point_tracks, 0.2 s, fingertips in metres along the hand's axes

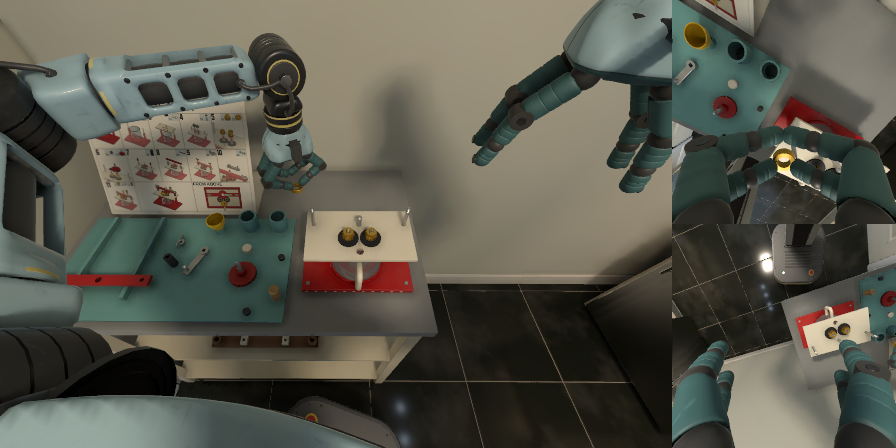R 219 -70 267, 0 63 78, -95 -23 19, 112, tips 19 -66 131, 19 66 131, -19 66 131, -19 -66 131. L -88 -82 541, -2 61 79, 87 -37 31, 0, tips 19 6 109, 19 -7 109, -19 -14 109, -19 14 109. Base. Camera 585, 0 -63 -78
0: (668.9, 2.3, 0.173)
1: (628.2, 166.7, 0.254)
2: (483.1, 142.6, 0.279)
3 thumb: (0.019, -0.066, 0.131)
4 index: (0.019, 0.066, 0.131)
5 middle: (-0.019, 0.066, 0.131)
6 ring: (-0.019, -0.066, 0.131)
10: (284.8, 131.0, 0.446)
11: (296.6, 181.2, 0.544)
12: (287.6, 184.4, 0.538)
13 thumb: (0.019, 0.006, 0.109)
14 index: (0.019, -0.007, 0.109)
15 middle: (-0.019, -0.014, 0.109)
16 ring: (-0.019, 0.014, 0.109)
base: (0.000, 0.000, 0.000)

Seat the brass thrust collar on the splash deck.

0: (669.0, 2.3, 0.174)
1: (628.1, 166.8, 0.254)
2: (483.1, 142.6, 0.279)
10: (326.4, 135.8, 0.442)
11: (332.1, 186.2, 0.539)
12: (322.5, 187.8, 0.536)
13 thumb: (0.019, 0.005, 0.108)
14 index: (0.019, -0.006, 0.107)
15 middle: (-0.019, -0.011, 0.108)
16 ring: (-0.019, 0.011, 0.108)
